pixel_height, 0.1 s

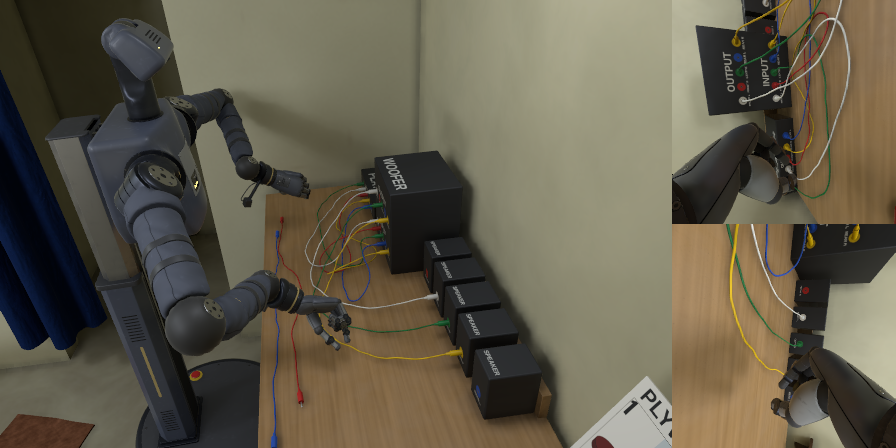R -49 837 835, 48 68 -56, 74 4 67, 6, tips 15 31 125, 15 62 125, 6 44 74, -10 40 67, -21 39 60. L -172 789 1460, 30 68 67, -90 -5 44, 6, tips 15 -32 124, 16 -62 125, 6 -44 74, -10 -40 66, -22 -39 60. Base. Camera 915, -4 53 85, 100 7 0

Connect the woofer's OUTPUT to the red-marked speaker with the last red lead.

R327351071501518499501t500500500i501501500m500500499r500500500l500500500 L294199105498482498500t500500500i500500500m500500500r500499500l501500499 B500500500
